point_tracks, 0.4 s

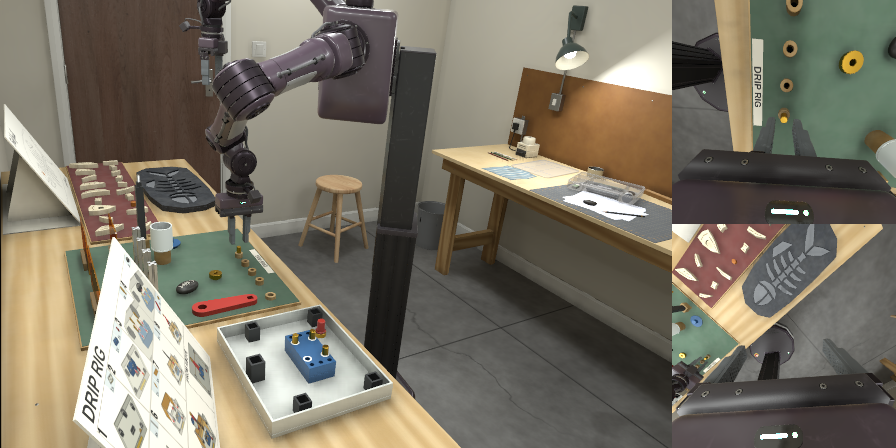R -382 -451 1662, -8 92 39, 12 -38 92, 110. L -250 36 1386, -8 92 39, -88 12 -46, 24. Base. Camera 655, 8 -92 -39
0: (210.9, 36.5, 1.615)
1: (204.3, 80.2, 1.602)
2: (218.2, 74.7, 1.722)
10: (238.5, 193.4, 1.339)
11: (229.6, 238.3, 1.375)
12: (246.2, 236.0, 1.396)
base: (0.000, 0.000, 0.000)

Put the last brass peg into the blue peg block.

0: (211.0, 36.5, 1.615)
1: (204.3, 80.2, 1.602)
2: (218.2, 74.7, 1.721)
10: (238.5, 203.0, 1.349)
11: (229.8, 247.4, 1.385)
12: (246.2, 245.0, 1.405)
